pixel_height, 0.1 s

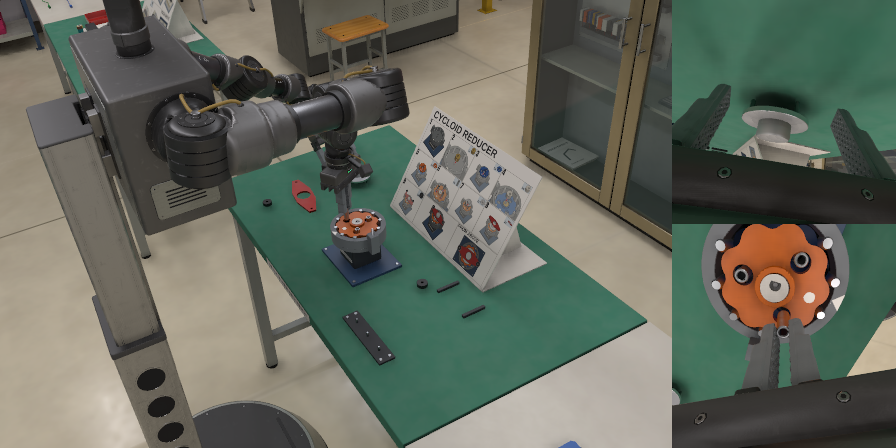R -68 960 1391, 0 100 0, -54 0 -84, 11. L -82 1079 1794, 38 79 -48, 78 0 62, 90. Base. Camera 1116, -5 59 81, 100 9 0

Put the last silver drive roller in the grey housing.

R344206150500500500489 L341161036 B500500500
